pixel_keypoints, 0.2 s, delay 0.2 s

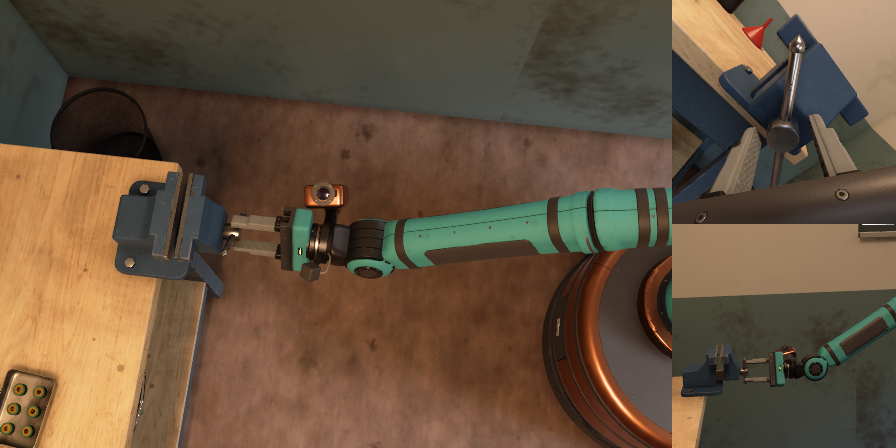R -162 16 1323, -99 -11 6, 3 -69 -73, 48. Camera 2220, -3 -27 -96

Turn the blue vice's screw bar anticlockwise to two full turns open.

R471525500401521489400503512
